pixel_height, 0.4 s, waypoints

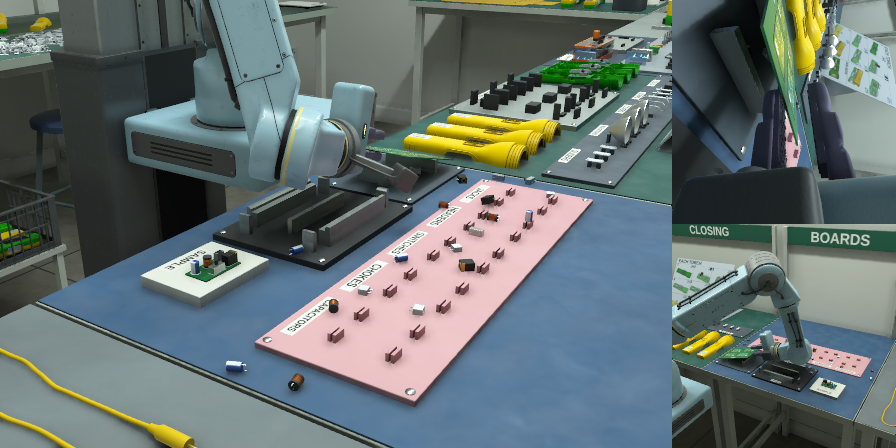R 48 267 888, 52 28 81, 15 -96 24, 16. Base. Camera 319, 0 38 92, 100 0 0

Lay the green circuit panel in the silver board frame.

R372151052500500500485
